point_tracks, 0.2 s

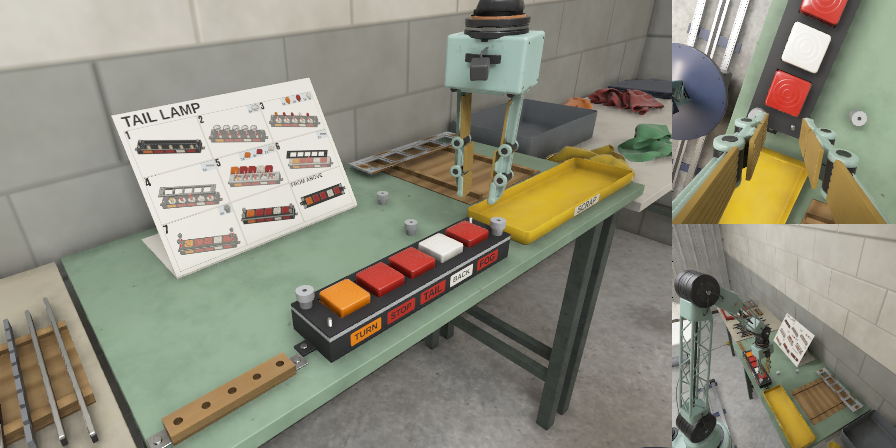R 245 -67 782, 5 88 47, -78 -26 57, 41. Base. Camera 444, -5 -88 -46
0: (486.3, 113.4, 0.726)
1: (496.4, 187.2, 0.765)
2: (462.2, 179.8, 0.799)
base: (0.000, 0.000, 0.000)

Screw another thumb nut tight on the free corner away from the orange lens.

0: (454.4, 110.6, 0.755)
1: (467.9, 181.0, 0.796)
2: (431.7, 175.7, 0.825)
